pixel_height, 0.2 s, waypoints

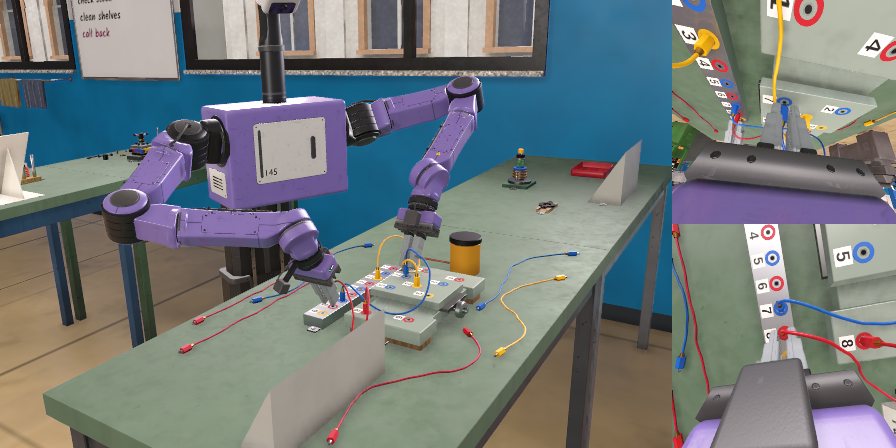R -33 550 1286, 30 86 41, 83 -1 -56, 12. L 150 508 1367, -28 85 -44, 83 -1 -56, 12. Base. Camera 605, -1 29 96, 100 3 0

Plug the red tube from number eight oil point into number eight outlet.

R328302041501500502488 L408267086504500499488 B500500500
